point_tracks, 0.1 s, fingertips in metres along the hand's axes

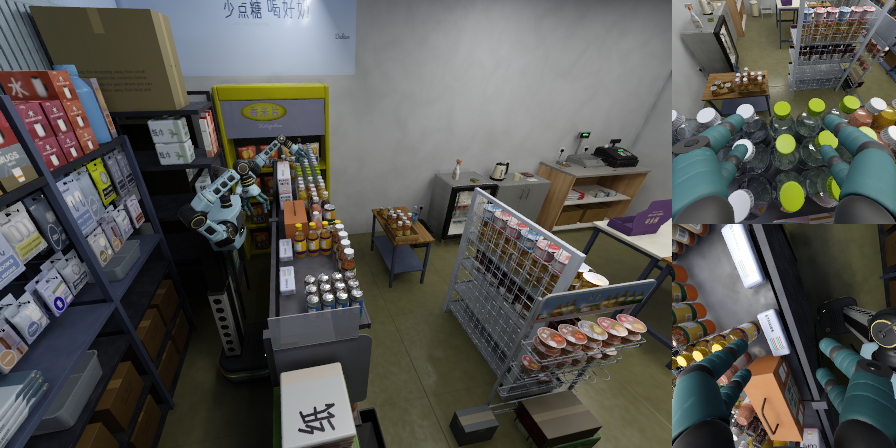R -383 -67 1377, 22 86 46, -96 11 25, 74, tips 18 -45 131, 19 45 131, -19 45 131, -19 -45 131. L -238 -513 2157, 77 53 36, 6 50 -86, 82, tips 19 49 131, 19 -49 131, -19 -49 131, -19 49 131. Base. Camera 926, 0 -86 -50
0: (248.3, 186.8, 1.323)
1: (265.7, 208.1, 1.365)
2: (248.7, 210.5, 1.389)
3 thumb: (0.018, -0.045, 0.131)
4 index: (0.019, 0.045, 0.131)
5 middle: (-0.019, 0.045, 0.131)
6 ring: (-0.019, -0.045, 0.131)
10: (291.2, 146.7, 2.113)
11: (303.9, 158.5, 2.113)
12: (304.3, 154.5, 2.201)
13 thumb: (0.019, 0.049, 0.131)
14 index: (0.019, -0.049, 0.131)
15 middle: (-0.019, -0.049, 0.131)
16 ring: (-0.019, 0.049, 0.131)
base: (0.000, 0.000, 0.000)

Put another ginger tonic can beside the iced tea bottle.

0: (248.3, 186.8, 1.322)
1: (265.7, 208.1, 1.365)
2: (248.7, 210.5, 1.389)
4 index: (0.019, 0.046, 0.131)
6 ring: (-0.019, -0.046, 0.131)
10: (291.2, 146.7, 2.113)
11: (303.9, 158.4, 2.113)
12: (304.3, 154.5, 2.200)
13 thumb: (0.018, 0.050, 0.131)
14 index: (0.019, -0.050, 0.131)
base: (-0.003, 0.052, -0.012)
